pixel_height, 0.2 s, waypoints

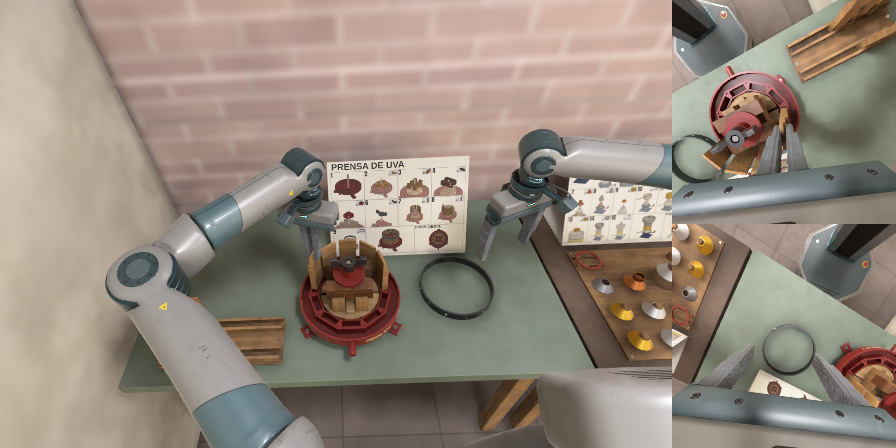R 358 676 575, 0 100 0, -93 0 -38, 108. L -88 707 595, 0 100 0, -96 0 30, 9. Base. Camera 925, -3 71 70, 100 5 0

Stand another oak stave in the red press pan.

R502245248 L313253215500500500491 B500500500
